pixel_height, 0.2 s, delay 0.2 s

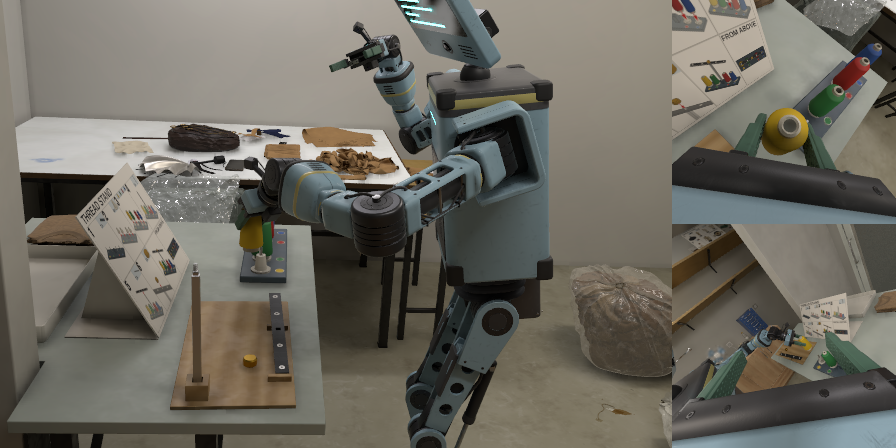R 50 214 1987, -52 13 -84, -75 41 53, 110. L -173 549 1551, -42 73 54, 79 0 61, 48. Base. Camera 724, 2 33 94, 100 -5 0

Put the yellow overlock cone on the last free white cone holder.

R349060510500500500500 L259212175500529499490 B500500500
